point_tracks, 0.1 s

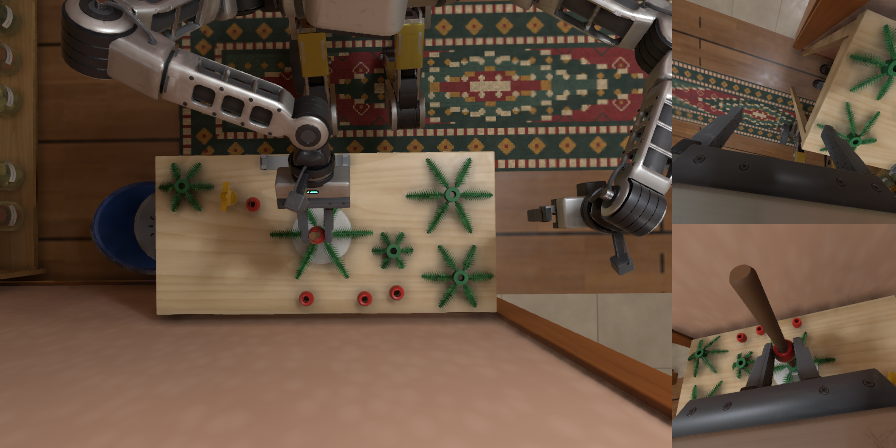R -32 16 861, 3 75 66, -100 2 2, 27. L 403 -19 904, 3 1 100, -100 7 2, 110. Camera 1836, -3 -1 -100
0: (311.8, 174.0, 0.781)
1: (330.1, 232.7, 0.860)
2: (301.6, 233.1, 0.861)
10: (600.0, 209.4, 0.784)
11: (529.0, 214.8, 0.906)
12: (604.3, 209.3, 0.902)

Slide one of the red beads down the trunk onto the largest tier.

0: (313.1, 177.1, 0.827)
1: (322.7, 232.6, 0.906)
2: (311.2, 232.8, 0.907)
10: (600.0, 209.5, 0.784)
11: (528.9, 214.8, 0.905)
12: (604.3, 209.4, 0.902)
